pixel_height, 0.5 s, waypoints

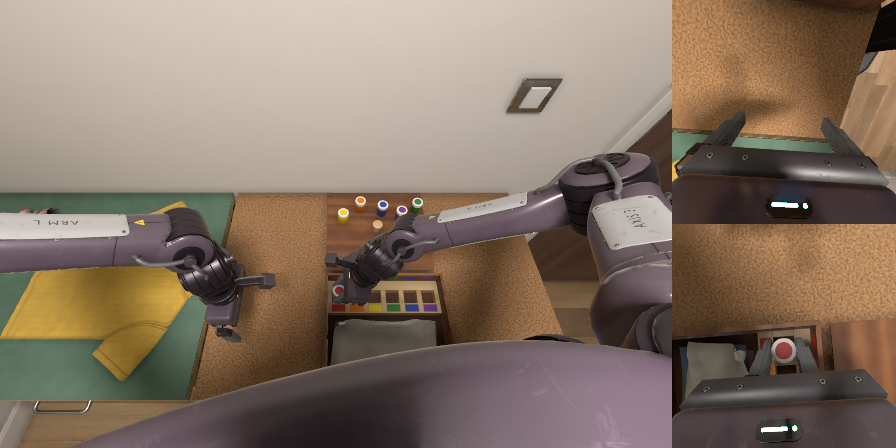R 7 743 274, -43 90 -1, 0 1 100, 31. L -208 663 205, 0 100 0, 0 0 -100, 110. Base. Camera 799, 0 84 54, 100 0 0

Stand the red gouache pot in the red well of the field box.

R338293047500500500497 L239309137 B500500500
